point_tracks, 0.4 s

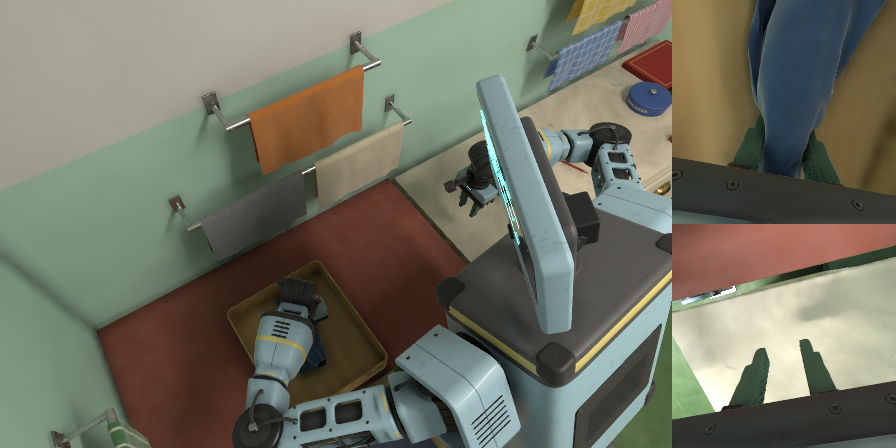R 379 -47 1370, 2 56 83, -53 -69 48, 35. L -76 275 1237, 3 56 83, 92 -34 20, 35. Base. Camera 1220, -3 -55 -83
0: (476.5, 180.1, 1.270)
1: (473.6, 213.1, 1.357)
2: (460.9, 200.2, 1.383)
10: (301.7, 310.1, 1.138)
11: (315.7, 325.0, 1.243)
12: (295.9, 333.2, 1.232)
base: (0.000, 0.000, 0.000)

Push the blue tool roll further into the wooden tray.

0: (476.6, 180.1, 1.270)
1: (473.6, 213.1, 1.357)
2: (461.0, 200.2, 1.383)
10: (291.0, 320.2, 1.124)
11: (305.3, 333.6, 1.230)
12: (286.7, 343.6, 1.216)
